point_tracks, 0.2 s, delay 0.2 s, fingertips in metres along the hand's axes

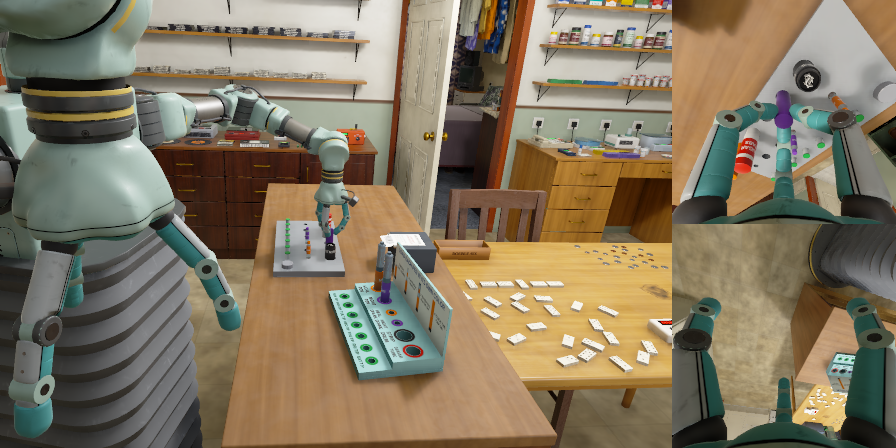R -164 81 344, -4 93 38, 17 -36 92, 142, tips 0 -82 147, 71 41 147, -71 41 147. L -18 19 1315, -5 93 38, -30 35 -89, 16, tips 0 16 145, 14 -8 145, -13 -8 145. Base. Camera 592, 4 -93 -37
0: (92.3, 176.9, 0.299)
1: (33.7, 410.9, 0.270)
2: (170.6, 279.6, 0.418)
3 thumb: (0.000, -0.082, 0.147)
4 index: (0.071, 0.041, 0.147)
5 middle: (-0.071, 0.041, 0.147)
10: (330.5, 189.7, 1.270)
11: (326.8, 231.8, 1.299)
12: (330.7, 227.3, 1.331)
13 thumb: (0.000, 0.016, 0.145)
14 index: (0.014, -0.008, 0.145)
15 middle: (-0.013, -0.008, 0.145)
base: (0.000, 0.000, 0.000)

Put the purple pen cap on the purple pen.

0: (92.6, 176.8, 0.299)
1: (34.1, 410.7, 0.270)
2: (170.9, 279.5, 0.419)
10: (330.8, 187.2, 1.267)
11: (327.9, 228.5, 1.303)
12: (330.1, 226.0, 1.321)
13 thumb: (0.000, -0.004, 0.133)
14 index: (-0.012, 0.007, 0.127)
15 middle: (0.012, 0.006, 0.127)
